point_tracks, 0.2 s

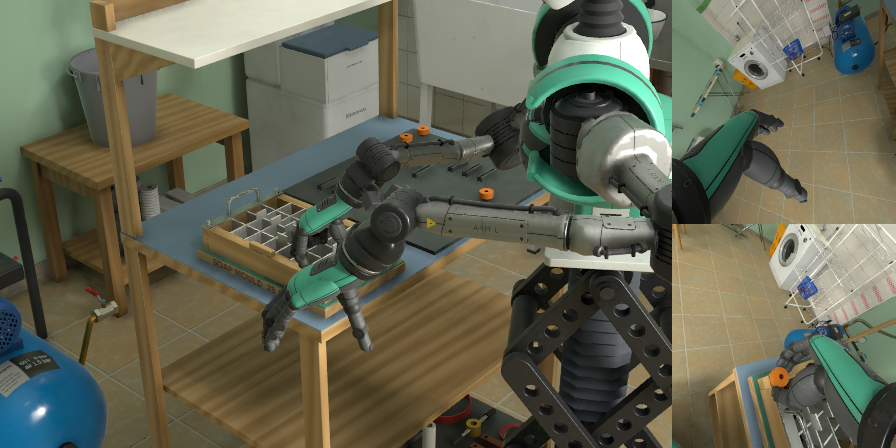R -25 75 1872, 4 88 48, -100 5 -1, 29, tips 13 23 124, 24 68 125, 6 67 125, -9 40 61, -21 40 55. L -20 146 1361, 3 88 47, 98 8 -20, 96, tips 15 12 123, 21 -106 124, 4 -106 125, -13 -107 122, -28 -104 102. Base. Camera 1833, -3 -88 -47
0: (317.8, 205.1, 1.815)
1: (335.1, 264.6, 1.872)
2: (307.2, 266.1, 1.872)
3: (0.013, 0.023, 0.124)
4: (0.024, 0.068, 0.125)
5: (0.006, 0.067, 0.125)
6: (-0.009, 0.040, 0.061)
7: (-0.021, 0.040, 0.055)
10: (316.3, 255.8, 1.305)
11: (363.8, 341.6, 1.349)
12: (275.9, 332.4, 1.373)
13: (0.015, 0.012, 0.123)
14: (0.021, -0.106, 0.124)
15: (0.004, -0.106, 0.125)
16: (-0.013, -0.107, 0.122)
17: (-0.028, -0.104, 0.102)
base: (0.000, 0.000, 0.000)

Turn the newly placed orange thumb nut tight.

0: (317.7, 205.6, 1.815)
1: (332.8, 261.8, 1.883)
2: (308.6, 270.3, 1.860)
4: (0.024, 0.069, 0.125)
5: (0.006, 0.069, 0.125)
6: (-0.009, 0.040, 0.063)
7: (-0.021, 0.040, 0.057)
10: (315.6, 256.7, 1.305)
11: (363.2, 342.5, 1.349)
12: (275.4, 333.3, 1.373)
